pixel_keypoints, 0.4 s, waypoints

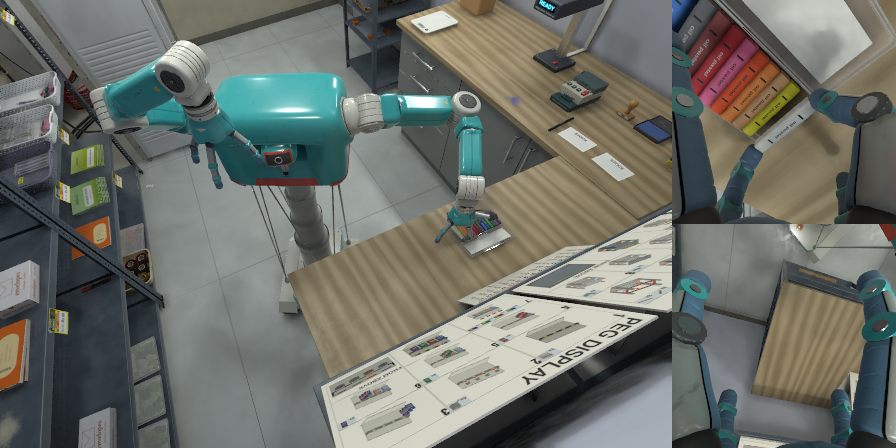R -241 -144 756, 8 55 83, 99 1 -11, 126, tips 0 -73 123, 72 0 123, 0 72 123, -72 0 123. L 409 26 1146, 11 61 78, 39 70 -60, 56, tips 0 34 123, 87 0 116, 0 -35 123, -79 0 120. Base. Camera 1027, -8 -56 -83

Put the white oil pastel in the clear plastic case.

R369336500360402500423402500 L626478505625521511614501502t500495498i501500500m500508498r500500500 B500500500
